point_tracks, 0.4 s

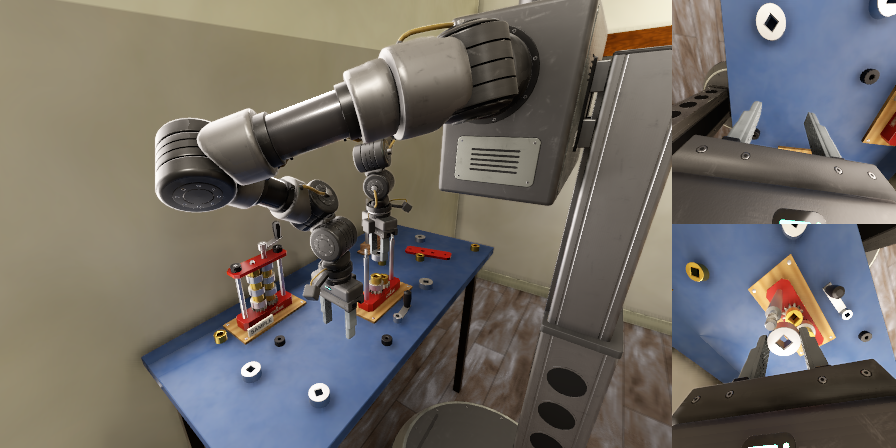R 126 86 906, 5 93 37, 47 30 -83, 42. L 6 222 680, 5 93 37, -70 -23 68, 61. Base. Camera 553, -5 -93 -37
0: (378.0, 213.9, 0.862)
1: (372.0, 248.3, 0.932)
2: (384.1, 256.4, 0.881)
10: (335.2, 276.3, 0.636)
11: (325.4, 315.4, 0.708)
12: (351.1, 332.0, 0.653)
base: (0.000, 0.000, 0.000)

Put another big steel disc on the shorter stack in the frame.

0: (383.6, 221.6, 0.857)
1: (377.5, 256.5, 0.922)
2: (388.7, 263.4, 0.880)
10: (315.0, 319.5, 0.567)
11: (308.6, 356.8, 0.641)
12: (331.4, 382.3, 0.580)
